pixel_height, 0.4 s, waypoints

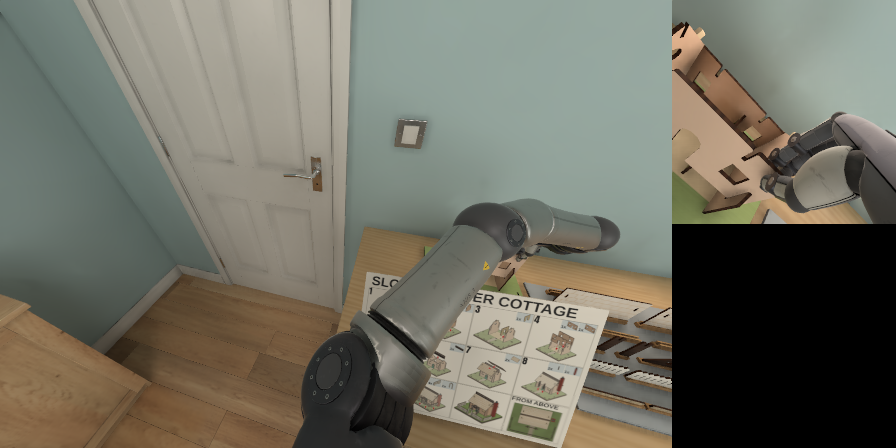R 510 473 422, -4 100 2, 30 0 95, 0, tips 12 32 104, 20 42 105, 3 43 104, -8 36 47. Base. Head -75 40. Camera 630, 0 64 77, 100 0 0

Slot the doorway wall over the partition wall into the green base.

R516256153500500501500t504527486i495485492m501489493r500500500 B500500500 E501500
